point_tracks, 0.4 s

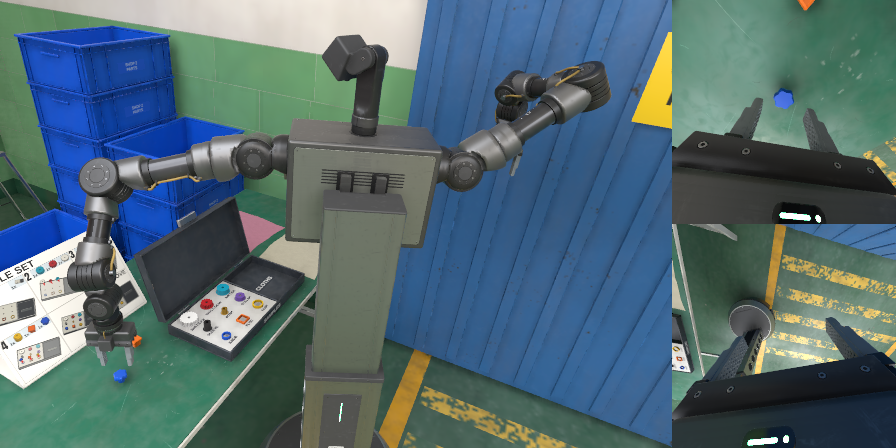R 532 -179 1497, -8 87 49, 100 6 6, 110. L -593 369 1209, -8 87 49, 99 4 9, 58. Base. Camera 1845, 8 -86 -50
0: (503.3, 135.2, 1.438)
1: (474.7, 168.2, 1.493)
2: (512.5, 171.0, 1.501)
10: (108.7, 325.9, 1.150)
11: (131.2, 359.3, 1.213)
12: (101.4, 359.1, 1.206)
base: (0.000, 0.000, 0.000)

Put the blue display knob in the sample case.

0: (503.2, 135.1, 1.438)
1: (474.6, 168.2, 1.493)
2: (512.4, 170.9, 1.501)
10: (109.1, 328.9, 1.154)
11: (131.5, 360.6, 1.221)
12: (101.8, 363.3, 1.205)
